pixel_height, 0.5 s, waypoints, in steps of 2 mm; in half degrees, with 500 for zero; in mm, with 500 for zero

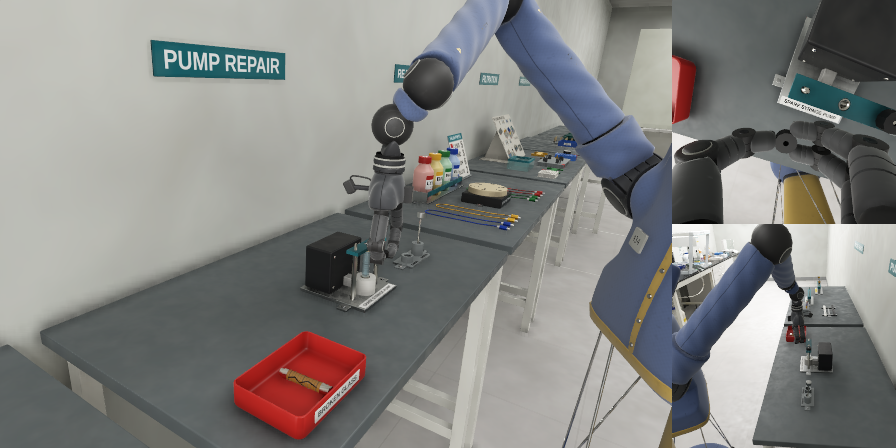R 107 347 850, 0 100 0, 30 0 95, 14, tips 0 -20 158, 15 16 160, -15 17 160. Camera 1289, 1 31 95, 100 -4 0

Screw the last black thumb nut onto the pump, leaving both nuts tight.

R363238486501395500487t500508496i500495498m500492496
